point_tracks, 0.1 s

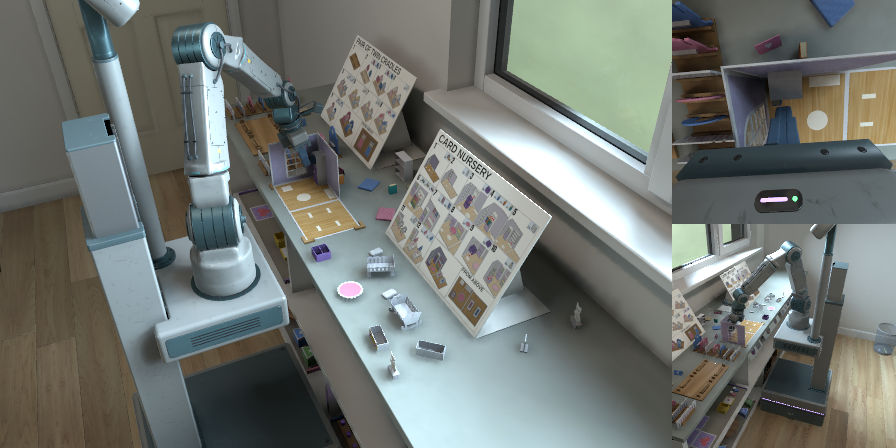R -86 -178 1858, 28 73 63, 37 52 -77, 0. Base. Camera 1710, -5 -82 -57
0: (291.2, 126.0, 1.783)
1: (303.5, 158.9, 1.866)
2: (305.9, 162.1, 1.851)
base: (0.000, 0.000, 0.000)

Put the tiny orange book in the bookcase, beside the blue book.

0: (292.0, 125.5, 1.784)
1: (304.2, 158.5, 1.867)
2: (306.7, 161.7, 1.851)
